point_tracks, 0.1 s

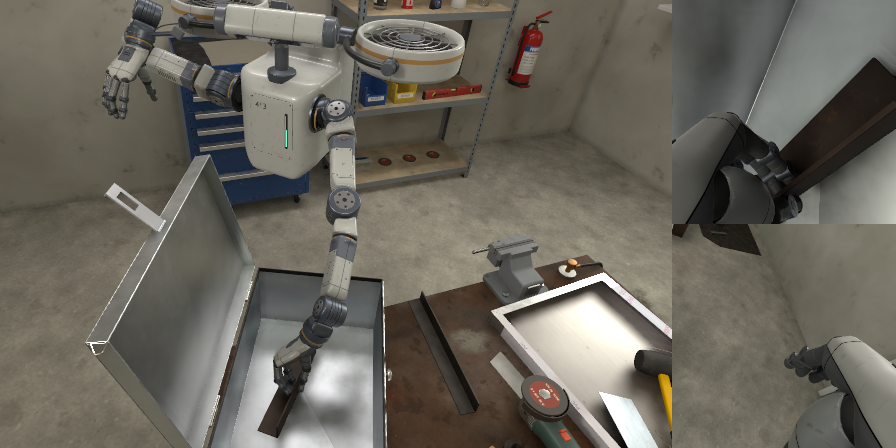R -497 -298 1155, -7 78 63, -41 55 -73, 96, tips 15 -12 123, 21 106 124, 4 106 125, -13 107 122, -28 104 102. L -95 381 1087, 8 98 20, 97 -3 -26, 2, tips 13 -35 125, 22 -52 125, 5 -53 124, -12 -52 122, -27 -49 108. Camera 1815, 7 -78 -63
0: (126.2, 56.0, 1.080)
1: (152.7, 96.0, 1.197)
2: (119.3, 112.9, 1.113)
3: (0.015, -0.012, 0.123)
4: (0.021, 0.106, 0.124)
5: (0.004, 0.106, 0.125)
6: (-0.013, 0.107, 0.122)
7: (-0.028, 0.104, 0.102)
10: (289.7, 337.3, 1.063)
11: (299.2, 384.8, 1.084)
12: (290.5, 384.2, 1.090)
13: (0.013, -0.035, 0.125)
14: (0.022, -0.052, 0.125)
15: (0.005, -0.053, 0.124)
16: (-0.012, -0.052, 0.122)
17: (-0.027, -0.049, 0.108)

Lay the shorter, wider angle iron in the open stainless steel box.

0: (126.2, 55.9, 1.080)
1: (152.7, 95.9, 1.197)
2: (119.3, 112.7, 1.113)
10: (289.4, 336.5, 1.060)
11: (301.1, 384.4, 1.079)
12: (288.7, 383.7, 1.087)
13: (0.013, -0.029, 0.124)
14: (0.022, -0.062, 0.126)
15: (0.005, -0.062, 0.124)
16: (-0.012, -0.062, 0.122)
17: (-0.028, -0.061, 0.109)
